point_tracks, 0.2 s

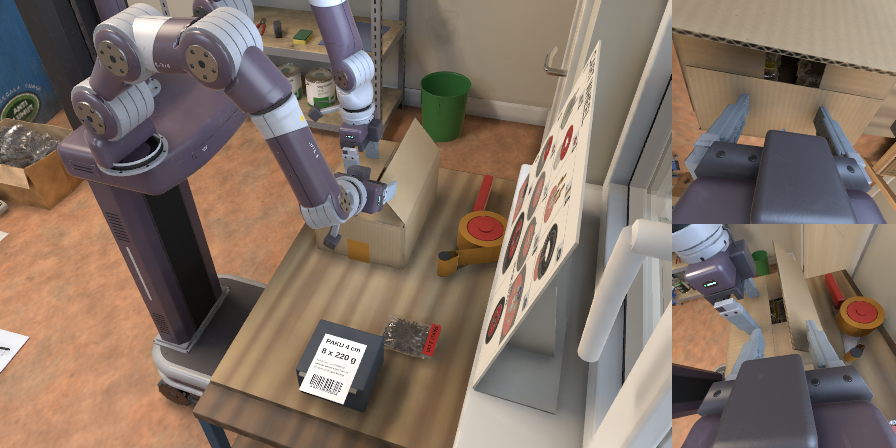R 73 -75 1065, 40 -21 89, 90 25 -35, 60. L 59 -123 1194, 12 74 66, -39 65 -65, 94. Base. Camera 896, -6 -72 -69
0: (349.4, 193.9, 0.958)
1: (354.0, 179.0, 1.079)
2: (393.0, 188.5, 1.051)
10: (357.1, 117.1, 1.114)
11: (352.7, 181.6, 1.157)
12: (371.8, 150.5, 1.231)
base: (0.000, 0.000, 0.000)

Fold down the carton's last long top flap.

0: (341.8, 196.9, 0.976)
1: (346.2, 184.4, 1.099)
2: (384.1, 193.7, 1.072)
10: (356.2, 119.5, 1.121)
11: (351.3, 183.5, 1.164)
12: (370.1, 152.5, 1.239)
